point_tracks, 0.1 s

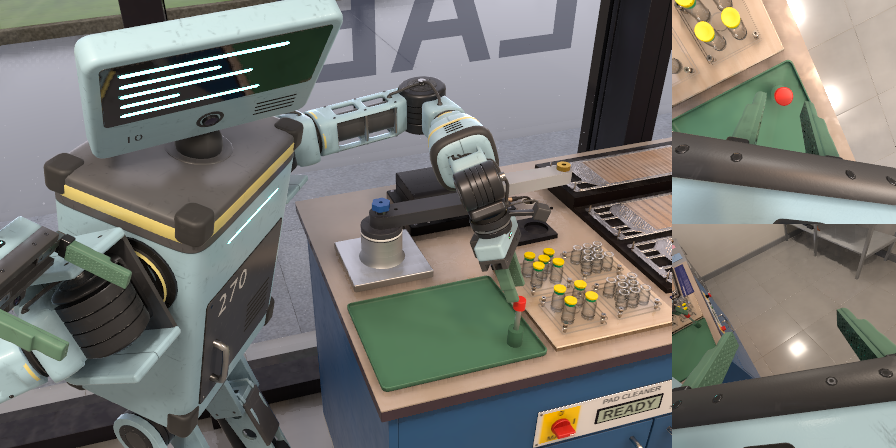R -253 87 668, 90 44 1, -23 49 -84, 110. L 320 114 1168, 38 86 35, -42 50 -76, 39. Base. Camera 860, -5 -85 -52
0: (-17.7, 256.6, 0.667)
1: (120.4, 272.6, 0.723)
2: (50.1, 349.1, 0.613)
10: (493.4, 229.4, 1.126)
11: (510.0, 296.1, 1.145)
12: (516.9, 277.3, 1.190)
base: (0.000, 0.000, 0.000)

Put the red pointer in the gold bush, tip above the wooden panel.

0: (-17.9, 256.8, 0.667)
1: (120.2, 272.6, 0.722)
2: (49.8, 349.2, 0.613)
10: (494.8, 232.0, 1.128)
11: (511.4, 298.6, 1.147)
12: (518.3, 279.7, 1.192)
